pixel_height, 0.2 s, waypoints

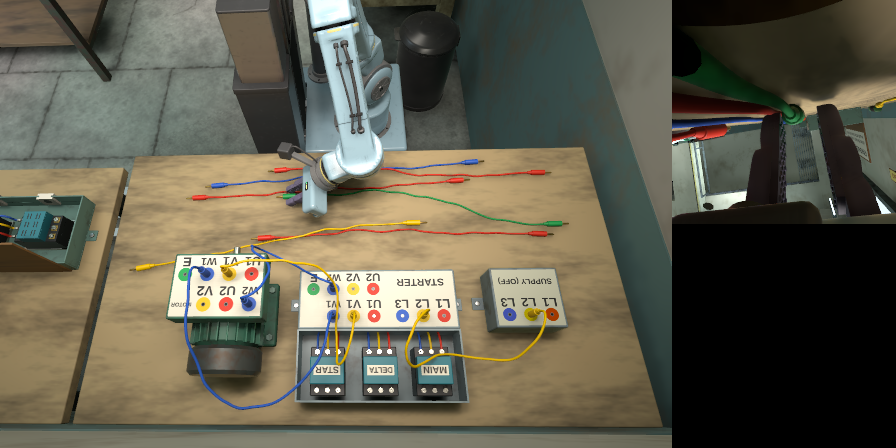R -124 763 409, -75 66 -2, 3 0 -100, 20. Base. Camera 779, -4 92 40, 100 4 0

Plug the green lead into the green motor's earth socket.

R291191014500500500500 B500500500
